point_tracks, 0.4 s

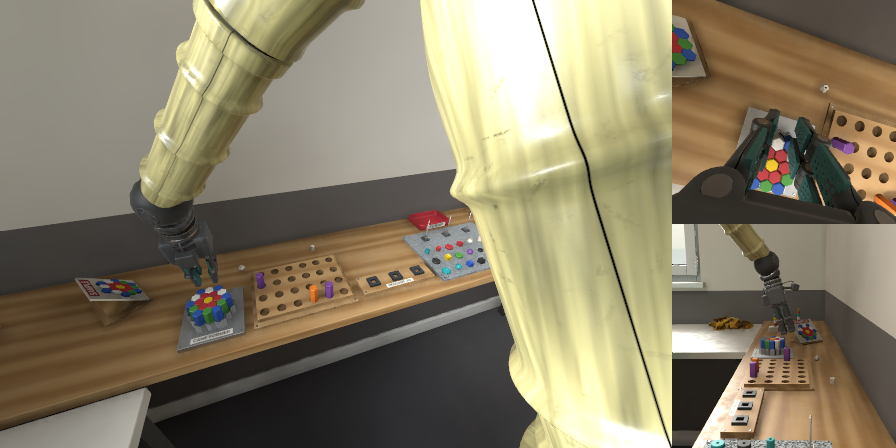R -305 112 590, -9 66 75, 95 -18 27, 23. Camera 511, 0 -85 -53
0: (186.0, 239.4, 0.501)
1: (194.0, 273.1, 0.584)
2: (214.1, 268.8, 0.596)

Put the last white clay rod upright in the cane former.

0: (177.0, 220.3, 0.465)
1: (176.8, 263.0, 0.540)
2: (217.5, 254.9, 0.562)
